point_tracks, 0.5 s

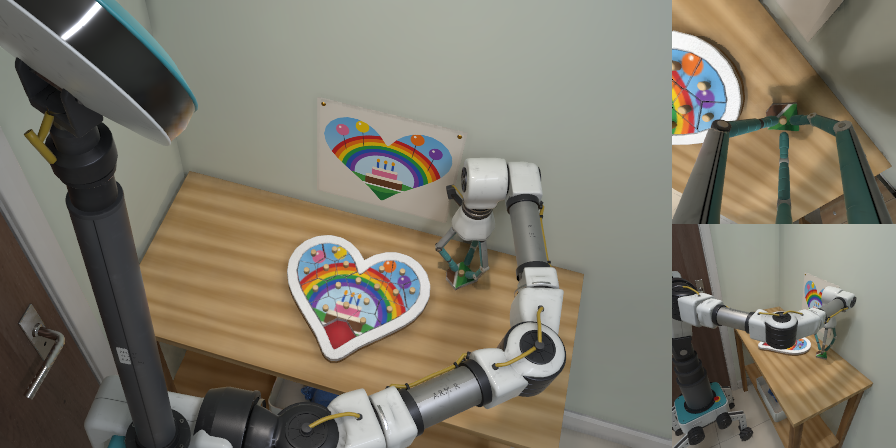R 274 93 1680, 1 60 80, 100 1 -1, 21, tips 0 -16 199, 15 9 199, -15 9 200. Base. Camera 1472, 2 -57 -82
0: (470.1, 233.1, 1.585)
1: (453.2, 266.2, 1.681)
2: (472.3, 266.3, 1.680)
3: (0.000, -0.016, 0.199)
4: (0.015, 0.009, 0.199)
5: (-0.015, 0.009, 0.200)
base: (0.000, 0.000, 0.000)

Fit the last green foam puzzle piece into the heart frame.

0: (468.2, 238.3, 1.600)
1: (454.8, 270.8, 1.696)
2: (467.2, 270.9, 1.695)
3: (0.000, -0.010, 0.200)
4: (0.010, 0.005, 0.199)
5: (-0.008, 0.005, 0.199)
